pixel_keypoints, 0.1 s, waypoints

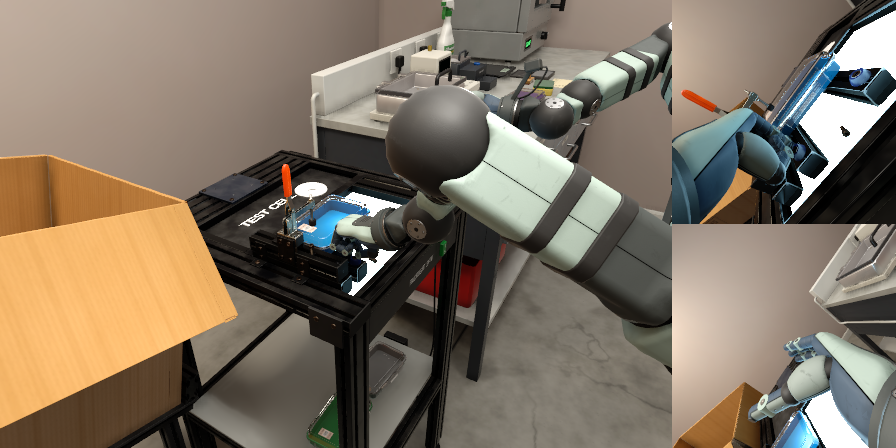R 182 -230 887, -98 -3 -22, -20 -31 93, 81, tips 13 -10 103, 18 89 104, 3 90 105, -11 90 102. L 22 56 831, -24 71 66, 73 58 -36, 0, tips 18 -37 68, 15 -41 105, 5 -36 62, -8 -34 56. Camera 1350, -4 -86 -50

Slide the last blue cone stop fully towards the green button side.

R657320500609314500588308500 L529458497515544496505530499t500500500i503516493m500500501r500500501
